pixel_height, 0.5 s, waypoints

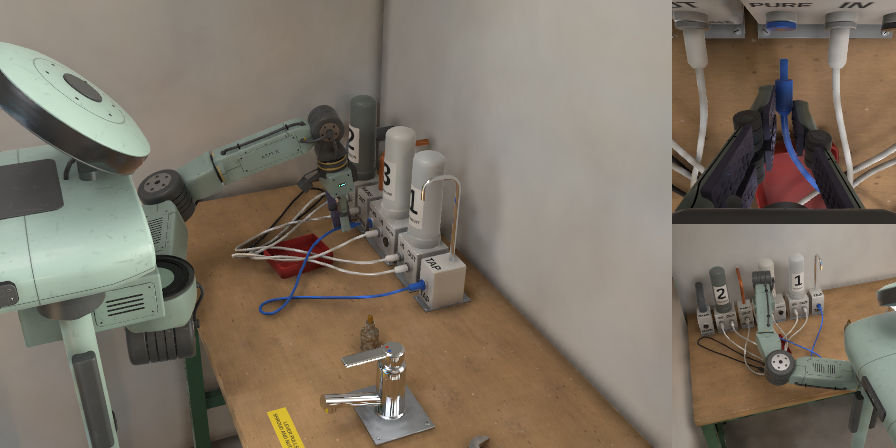R 21 879 1495, 16 99 6, 37 0 -93, 13. Base. Camera 949, 0 51 86, 100 -1 0

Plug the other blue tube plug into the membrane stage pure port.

R345222065501499500487 B500500500
